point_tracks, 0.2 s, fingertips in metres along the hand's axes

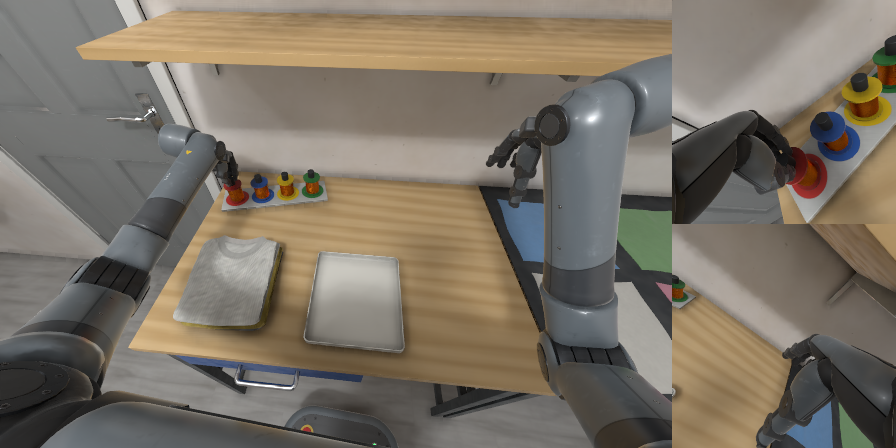R 325 -86 485, 0 66 75, 15 -74 65, 96, tips 17 -13 122, 29 106 123, 6 107 125, -18 107 121. L -333 -140 799, 0 66 75, -8 75 -66, 12, tips 16 -33 123, 25 -62 124, 6 -61 123, -14 -43 57. Base. Head 9 49. Camera 1401, 0 -66 -75
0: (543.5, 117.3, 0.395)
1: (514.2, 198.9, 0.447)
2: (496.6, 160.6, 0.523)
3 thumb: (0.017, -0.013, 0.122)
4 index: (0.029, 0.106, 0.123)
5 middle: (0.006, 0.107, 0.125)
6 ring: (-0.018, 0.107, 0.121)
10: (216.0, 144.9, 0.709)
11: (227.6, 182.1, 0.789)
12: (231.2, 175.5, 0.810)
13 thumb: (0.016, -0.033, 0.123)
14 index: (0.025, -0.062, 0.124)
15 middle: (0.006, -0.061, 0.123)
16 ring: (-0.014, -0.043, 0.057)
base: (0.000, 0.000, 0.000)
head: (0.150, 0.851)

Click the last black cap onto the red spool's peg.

0: (542.6, 117.1, 0.396)
1: (513.6, 198.6, 0.448)
2: (496.2, 160.4, 0.524)
10: (215.9, 144.3, 0.709)
11: (228.2, 180.4, 0.792)
12: (230.4, 176.4, 0.805)
13 thumb: (0.020, -0.059, 0.112)
14 index: (0.024, -0.048, 0.119)
15 middle: (0.006, -0.048, 0.118)
16 ring: (-0.013, -0.043, 0.057)
head: (0.153, 0.851)
